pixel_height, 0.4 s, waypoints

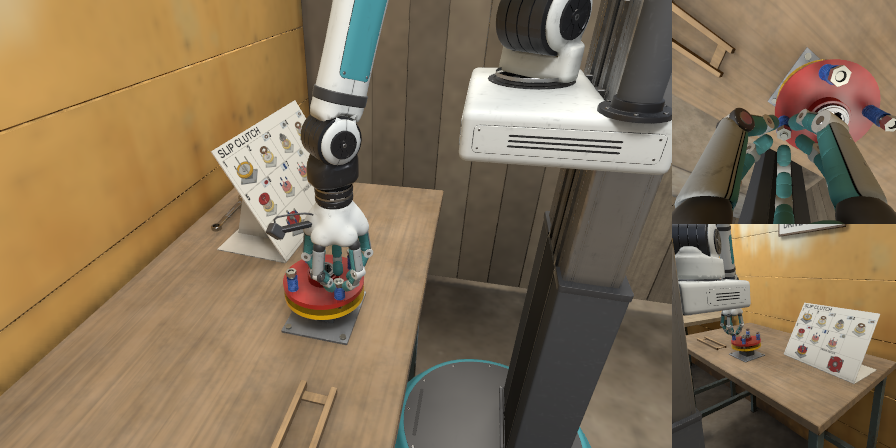R -16 460 593, 0 100 0, 56 0 83, 30, tips 0 -23 147, 22 -7 147, 13 19 146, -13 18 146, -22 -7 147. Base. Camera 591, -2 51 86, 100 4 0

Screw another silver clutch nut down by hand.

R338267149500412500501t500500500i500500500m500500500r500501499l500500500 B500500500
